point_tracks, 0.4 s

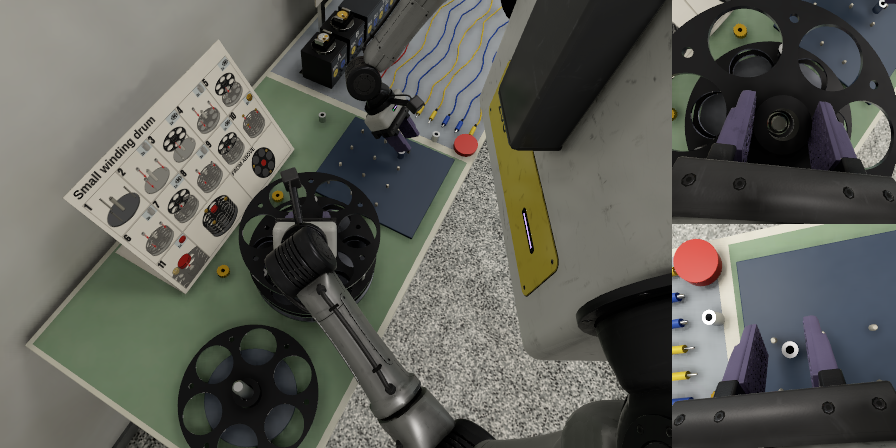R 158 -191 1008, 59 63 50, -49 78 -40, 34. L -47 0 768, 0 -30 96, 100 0 0, 48. Base. Camera 880, -1 -46 -89
0: (375.9, 97.3, 0.948)
1: (410.0, 130.1, 1.019)
2: (399.7, 147.0, 0.997)
10: (302.9, 247.4, 0.653)
11: (327.5, 223.0, 0.768)
12: (288.2, 223.1, 0.768)
base: (0.000, 0.000, 0.000)

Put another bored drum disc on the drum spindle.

0: (375.8, 97.2, 0.948)
1: (409.8, 130.0, 1.019)
2: (399.5, 146.9, 0.997)
10: (303.0, 249.7, 0.660)
11: (324.6, 225.0, 0.774)
12: (291.2, 225.2, 0.774)
